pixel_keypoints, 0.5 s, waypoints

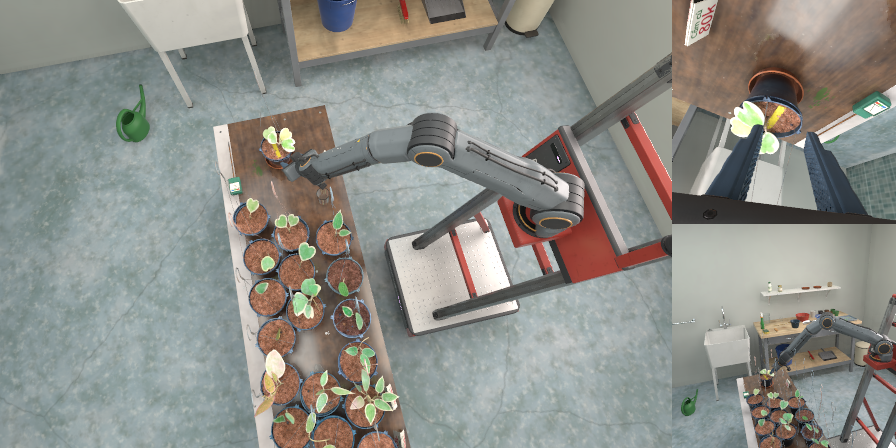R -173 -237 1466, -39 -24 89, -78 60 -18, 47. Camera 1543, -1 -31 -95

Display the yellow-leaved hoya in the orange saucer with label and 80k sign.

R466413486464398488447416487
